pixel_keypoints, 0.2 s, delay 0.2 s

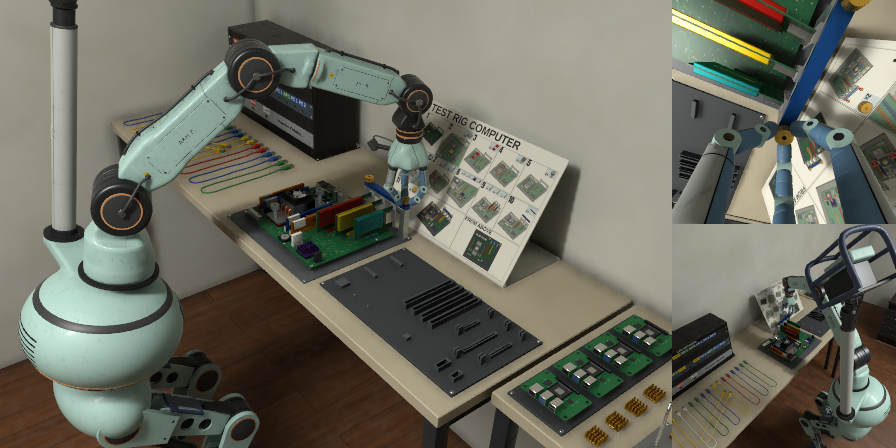R 162 -60 1601, 0 86 52, 88 -25 41, 16, tips 0 -16 147, 15 8 146, -14 8 146. Base. Camera 891, 0 -85 -52

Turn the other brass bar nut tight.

R571390500564459507572460494t500509495i490495495m510494495 B500500500
